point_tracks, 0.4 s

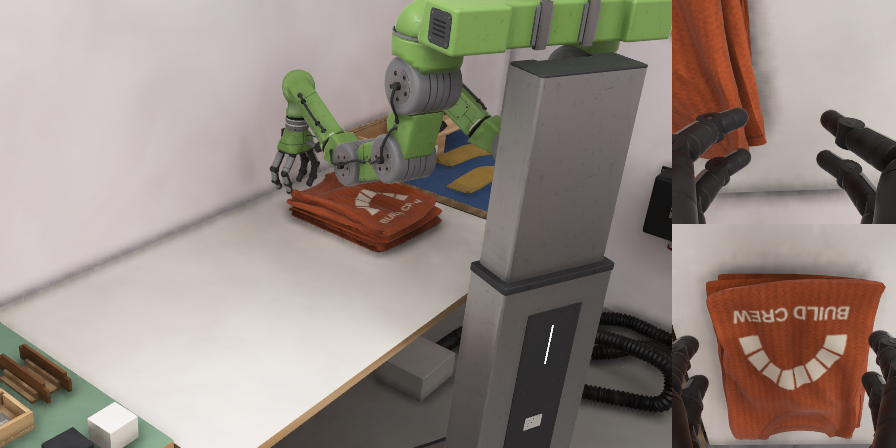R 185 -159 2115, -10 88 47, -61 32 -72, 126, tips 18 -74 146, 18 74 147, -18 74 146, -18 -74 147. L -107 -106 2124, -6 89 44, -67 29 -68, 56, tips 18 36 146, 18 -36 147, -18 -35 146, -18 36 146. Base. Camera 1776, 6 -89 -44
0: (414.0, 117.0, 2.059)
1: (422.7, 153.6, 2.168)
2: (391.3, 168.8, 2.063)
3: (0.018, -0.074, 0.146)
4: (0.018, 0.074, 0.147)
5: (-0.018, 0.074, 0.146)
6: (-0.018, -0.074, 0.147)
10: (295.5, 137.8, 2.071)
11: (283.0, 185.5, 2.098)
12: (303.8, 178.0, 2.150)
13: (0.018, 0.036, 0.146)
14: (0.018, -0.036, 0.147)
15: (-0.018, -0.035, 0.146)
16: (-0.018, 0.036, 0.146)
base: (0.000, 0.000, 0.000)

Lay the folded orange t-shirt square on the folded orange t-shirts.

3: (0.018, -0.075, 0.147)
5: (-0.018, 0.073, 0.147)
10: (295.8, 137.4, 2.067)
11: (281.2, 185.6, 2.092)
12: (306.2, 177.3, 2.149)
13: (0.018, 0.044, 0.146)
14: (0.018, -0.044, 0.147)
15: (-0.018, -0.044, 0.146)
16: (-0.018, 0.045, 0.146)
